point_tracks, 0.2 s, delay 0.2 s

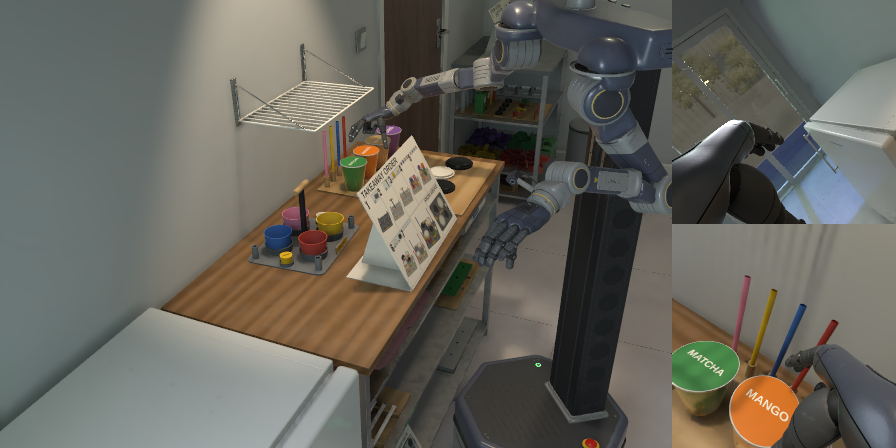R 114 -286 2330, -19 96 21, -96 -23 17, 96, tips 14 -17 121, 21 108 123, 4 112 125, -10 40 66, -21 40 59. L 320 74 1334, -34 93 15, 69 15 70, 96, tips 15 12 123, 21 -106 124, 4 -106 125, -13 -107 122, -28 -104 102. Base. Camera 1009, -5 -88 -48
0: (374.5, 107.6, 2.305)
1: (383.5, 145.1, 2.320)
2: (351.5, 138.1, 2.340)
3: (0.014, -0.017, 0.121)
4: (0.021, 0.108, 0.123)
5: (0.004, 0.112, 0.125)
6: (-0.010, 0.040, 0.066)
7: (-0.021, 0.040, 0.059)
10: (517.1, 204.0, 1.317)
11: (508.9, 262.6, 1.375)
12: (478.5, 256.4, 1.293)
13: (0.015, 0.012, 0.123)
14: (0.021, -0.106, 0.124)
15: (0.004, -0.106, 0.125)
16: (-0.013, -0.107, 0.122)
17: (-0.028, -0.104, 0.102)
base: (0.000, 0.000, 0.000)

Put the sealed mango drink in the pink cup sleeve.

0: (374.0, 111.6, 2.307)
1: (383.0, 149.0, 2.323)
2: (351.1, 142.1, 2.342)
3: (0.014, -0.018, 0.121)
4: (0.021, 0.109, 0.123)
5: (0.004, 0.111, 0.125)
6: (-0.010, 0.040, 0.065)
10: (517.1, 203.9, 1.316)
11: (508.9, 262.5, 1.375)
12: (478.6, 256.4, 1.293)
